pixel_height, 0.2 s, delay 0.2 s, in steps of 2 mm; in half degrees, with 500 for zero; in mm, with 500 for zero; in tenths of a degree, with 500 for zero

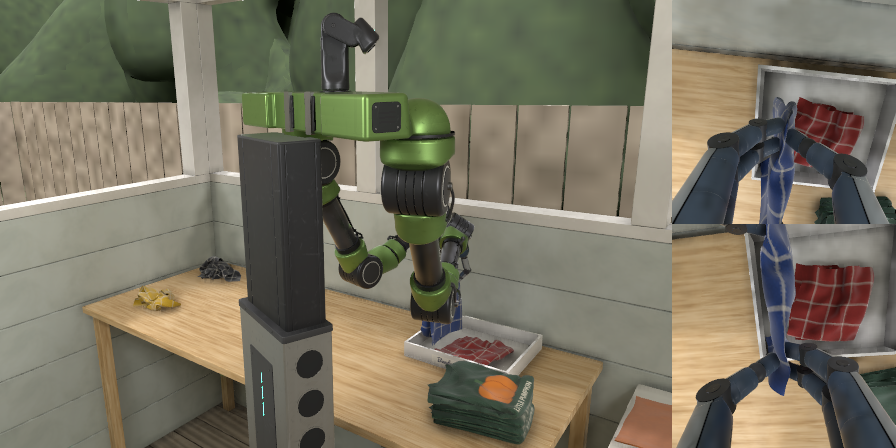R 300 641 1643, 6 99 13, 80 3 -60, 0, tips 0 -12 144, 12 5 145, -12 2 146. L 382 642 1750, 5 99 13, 80 3 -60, 0, tips 0 9 144, 12 -7 146, -12 -9 145. Base. Camera 1659, -1 25 97, 100 2 0

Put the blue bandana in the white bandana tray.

R451307486506498508500t500504499i500498499m500495498 L469294486507498508500t500495498i500506498m500504498 B500500500
